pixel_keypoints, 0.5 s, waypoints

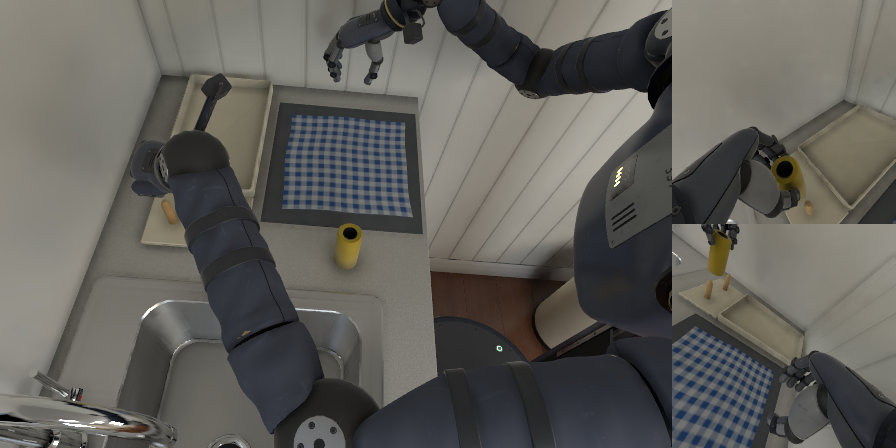R 33 -292 876, -7 52 85, -99 -15 1, 45, tips 15 17 124, 21 77 125, 4 78 125, -12 78 122, -27 80 109. L -237 -80 694, 7 15 99, 96 27 -11, 38, tips 15 -19 124, 21 -72 125, 4 -72 126, -12 -65 122, -28 -67 109. Base. Camera 742, 7 -52 -85

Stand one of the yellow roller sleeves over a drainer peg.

R523197500534283500498275500t500500500i500500500m500499500r500499500 L272373508326415510299407505t500495499i500503500m500502500r500499500l500499500 B500500500
